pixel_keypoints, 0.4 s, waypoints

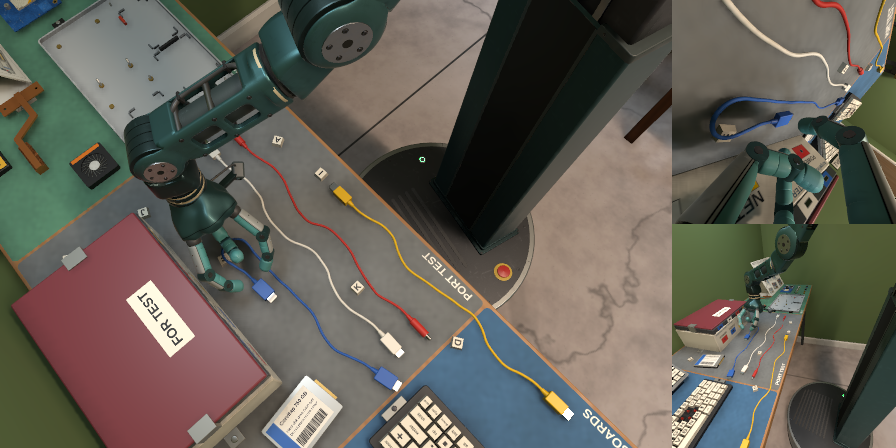R -134 68 782, 47 76 45, 41 26 -87, 41, tips 0 30 106, 24 14 152, -24 14 152. Base. Camera 1594, -3 -34 -94

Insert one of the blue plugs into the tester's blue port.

R372492521412571517423590524i500500500m500500500 B500500500
